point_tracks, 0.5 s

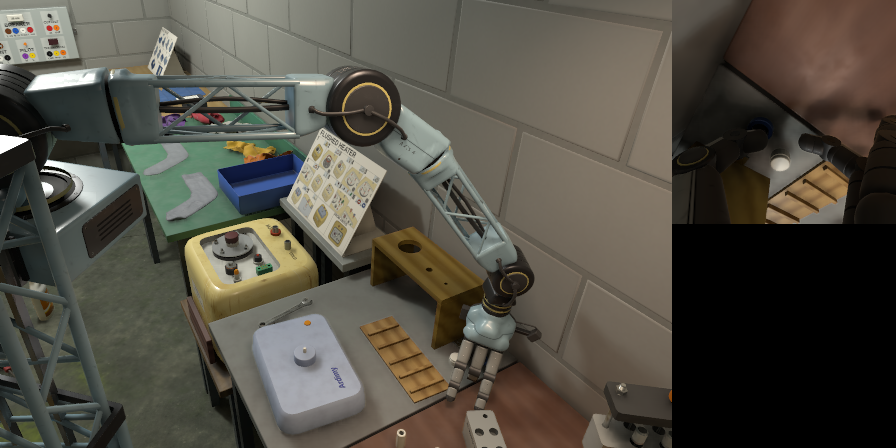R 322 323 1131, -7 84 55, -43 47 -77, 37, tips 0 -32 159, 30 123 159, 0 28 160, -30 125 157. Camera 878, 0 -85 -52
0: (488.1, 326.0, 1.065)
1: (478.0, 355.4, 1.152)
2: (472.8, 372.3, 1.109)
3: (0.000, -0.032, 0.159)
4: (0.030, 0.123, 0.159)
5: (0.000, 0.028, 0.160)
6: (-0.030, 0.125, 0.157)

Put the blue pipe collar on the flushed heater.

0: (488.3, 310.7, 1.088)
1: (481.0, 344.1, 1.168)
2: (476.4, 359.3, 1.123)
3: (0.000, -0.031, 0.158)
4: (0.030, 0.125, 0.157)
